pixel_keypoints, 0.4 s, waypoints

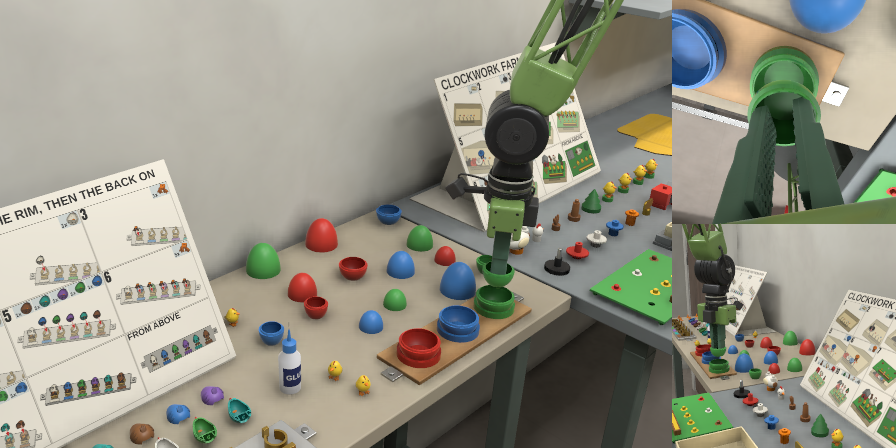R 251 76 1206, -2 89 46, 23 -45 86, 15. Base. Camera 699, 1 -88 -47

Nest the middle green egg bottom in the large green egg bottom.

R667492511657604509658584512 B500500500
